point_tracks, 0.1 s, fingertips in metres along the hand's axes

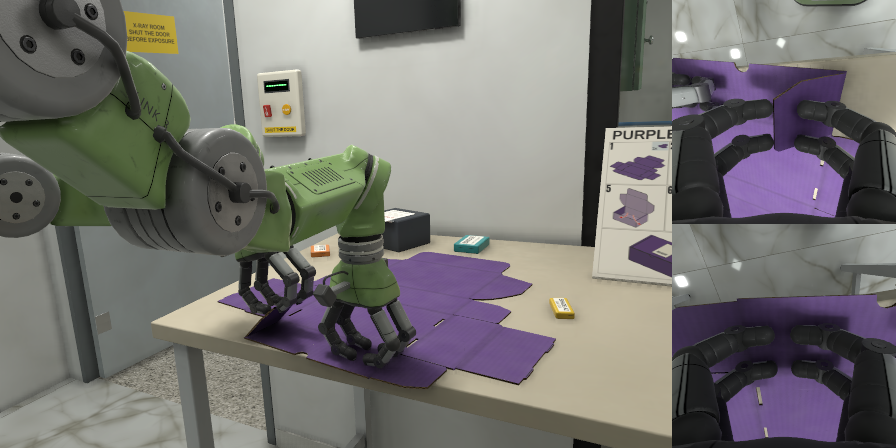R 44 190 752, 7 97 23, -78 -9 62, 13, tips 18 -15 127, 18 14 127, -18 14 128, -18 -14 128. L -79 134 834, 31 95 0, -72 23 65, 19, tips 18 18 131, 18 -17 131, -18 -17 131, -18 18 130. Base. Camera 352, -6 -97 -22
0: (361.8, 277.5, 0.725)
1: (376.3, 362.1, 0.742)
2: (357.2, 356.3, 0.762)
3 thumb: (0.018, -0.015, 0.127)
4 index: (0.018, 0.014, 0.127)
5 middle: (-0.018, 0.014, 0.128)
6 ring: (-0.018, -0.014, 0.128)
10: (259.6, 235.7, 0.834)
11: (275.4, 311.2, 0.847)
12: (292.2, 307.9, 0.822)
13 thumb: (0.018, 0.018, 0.131)
14 index: (0.018, -0.017, 0.131)
15 middle: (-0.018, -0.017, 0.131)
16 ring: (-0.018, 0.018, 0.130)
base: (0.000, 0.000, 0.000)

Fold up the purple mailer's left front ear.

0: (361.7, 285.1, 0.725)
1: (377.7, 370.5, 0.740)
2: (354.7, 363.3, 0.764)
3 thumb: (0.018, -0.017, 0.131)
4 index: (0.018, 0.017, 0.131)
5 middle: (-0.018, 0.017, 0.130)
6 ring: (-0.018, -0.017, 0.130)
10: (262.1, 247.2, 0.837)
11: (281.6, 322.4, 0.845)
12: (298.5, 317.5, 0.818)
13 thumb: (0.018, 0.019, 0.131)
14 index: (0.018, -0.018, 0.131)
15 middle: (-0.018, -0.018, 0.131)
